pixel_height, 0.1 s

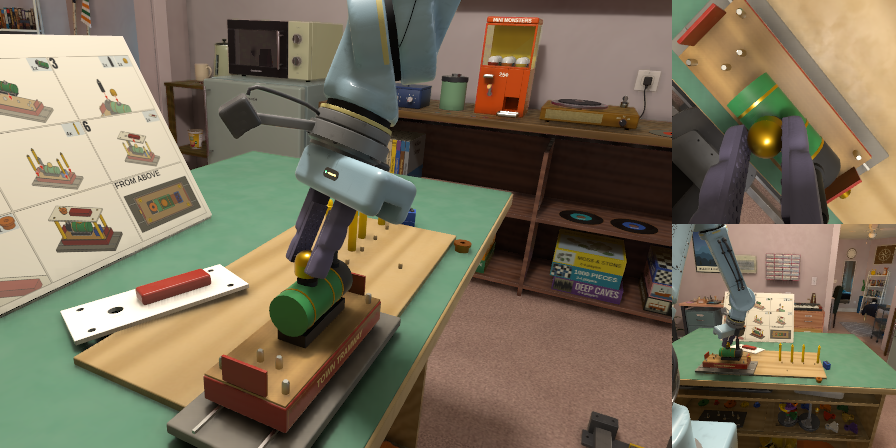R -21 173 385, -34 91 -23, -56 0 83, 20. Camera 295, 1 36 93, 100 -4 0

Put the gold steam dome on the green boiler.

R302255117500500500491
